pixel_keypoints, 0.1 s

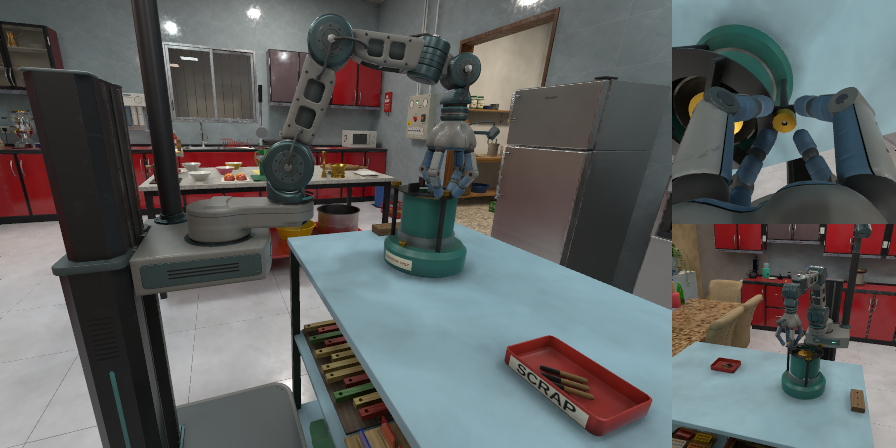R 267 -85 775, -2 96 29, -72 19 -67, 39, tips 0 -29 157, 29 0 157, 0 29 157, -28 0 157. Base. Camera 374, 2 -96 -29

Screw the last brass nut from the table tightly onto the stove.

R613366496t500500500i500500500m500501500r500500500 B500500500
